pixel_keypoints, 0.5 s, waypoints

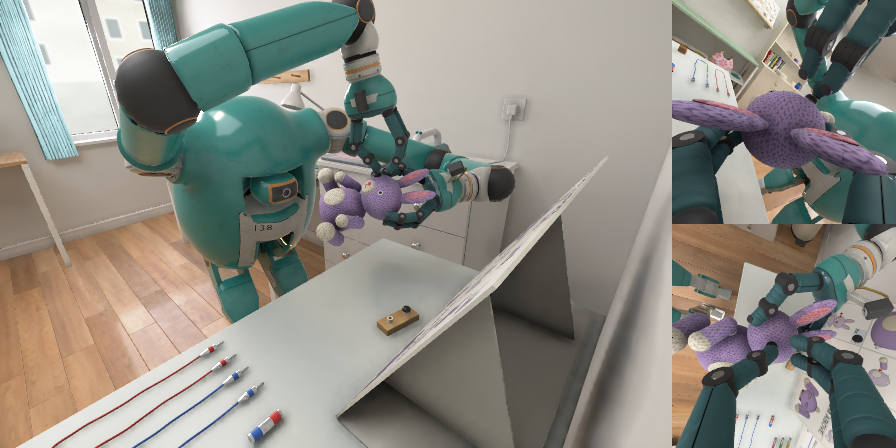R 86 -111 586, 27 87 41, 88 -4 -48, 12, tips 0 -15 145, 12 14 147, -12 15 147. L 95 -54 618, -98 12 -15, -18 -87 46, 81, tips 0 49 146, 12 -49 147, -12 -48 146. Base. Camera 380, -5 -91 -40

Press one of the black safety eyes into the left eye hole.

R533311503538413505557409501t500498501i500501500m500500500 L605446501543430495554485506t500473496i500523498m500522498 B499500500
